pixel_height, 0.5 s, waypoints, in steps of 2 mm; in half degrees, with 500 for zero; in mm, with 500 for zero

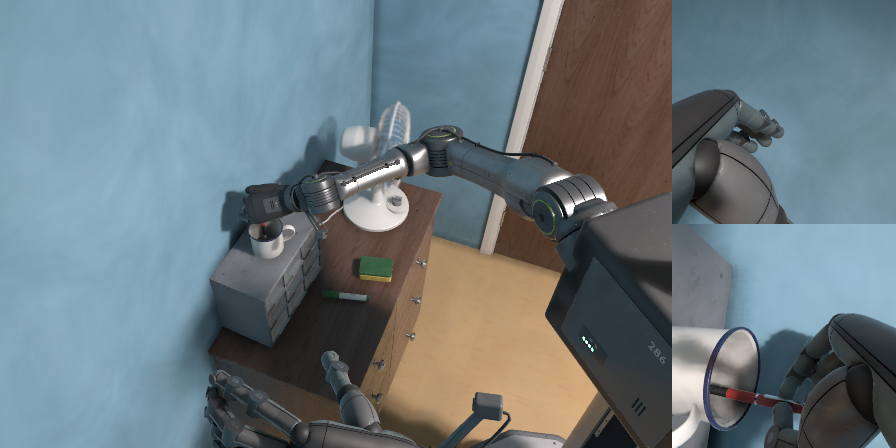R -213 1229 1083, -30 65 70, -93 -2 -37, 0, tips 21 42 128, 22 65 130, 8 53 77, -12 50 69, -26 49 63. L -66 621 315, -56 22 80, 79 44 43, 114, tips 18 13 147, 25 -124 148, 5 -124 149, -15 -125 145, -33 -123 122. Camera 1571, -1 77 64, 100 1 0

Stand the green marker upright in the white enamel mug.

R257207171500500500507t500493500i499509499m500500506r500499502l500498503 L279374475500500500500
